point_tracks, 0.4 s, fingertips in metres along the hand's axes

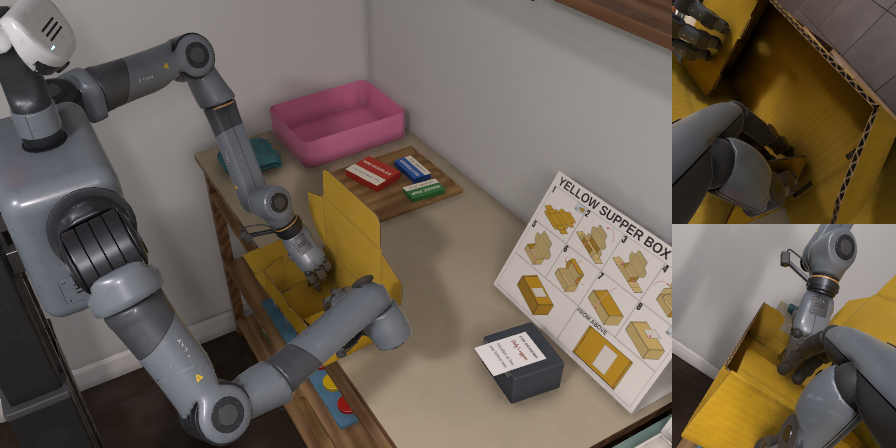R 10 211 1461, -12 54 83, -43 -78 45, 67, tips 16 6 123, 27 88 124, 6 90 125, -16 89 121. L -58 115 1646, 17 43 89, -61 -66 44, 8, tips 19 -45 120, 27 -82 129, 6 -56 126, -13 -50 120. Base. Camera 1123, -6 -79 -61
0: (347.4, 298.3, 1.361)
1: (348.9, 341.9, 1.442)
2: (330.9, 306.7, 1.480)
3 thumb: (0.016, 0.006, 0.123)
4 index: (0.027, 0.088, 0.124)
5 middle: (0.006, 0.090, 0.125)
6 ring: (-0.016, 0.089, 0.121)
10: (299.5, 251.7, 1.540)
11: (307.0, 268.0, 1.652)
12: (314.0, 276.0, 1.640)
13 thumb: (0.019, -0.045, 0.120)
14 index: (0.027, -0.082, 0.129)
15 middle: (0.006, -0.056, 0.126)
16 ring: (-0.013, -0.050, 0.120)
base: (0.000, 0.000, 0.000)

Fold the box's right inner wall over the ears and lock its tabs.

0: (350.5, 295.7, 1.374)
1: (353.1, 340.7, 1.448)
2: (336.6, 312.1, 1.487)
3 thumb: (0.017, 0.016, 0.123)
4 index: (0.027, 0.081, 0.124)
5 middle: (0.006, 0.088, 0.124)
6 ring: (-0.016, 0.082, 0.121)
10: (300.6, 255.9, 1.553)
11: (307.4, 271.8, 1.665)
12: (312.5, 277.7, 1.657)
13 thumb: (0.021, -0.062, 0.111)
14 index: (0.027, -0.093, 0.127)
15 middle: (0.006, -0.045, 0.122)
16 ring: (-0.013, -0.047, 0.119)
